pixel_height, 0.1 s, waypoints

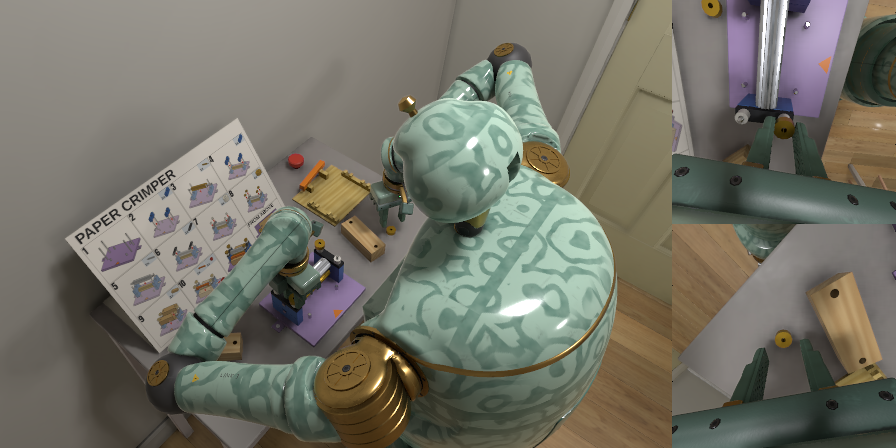R 141 941 778, 0 100 0, -93 0 -36, 38. L -78 887 529, 0 100 0, 71 0 -70, 22. Base. Camera 996, 1 78 63, 100 -1 0

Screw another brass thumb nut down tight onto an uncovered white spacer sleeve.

R391218055 L293296110500512500489 B500500500
